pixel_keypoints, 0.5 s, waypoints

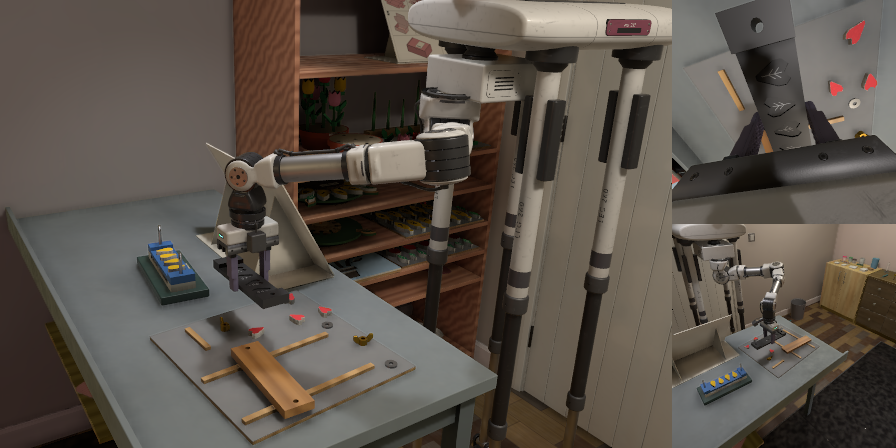R -173 112 1268, -3 94 35, 82 -18 54, 56. Base. Camera 677, 3 -94 -35

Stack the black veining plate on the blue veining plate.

R359443599346525601375517592 B500500500
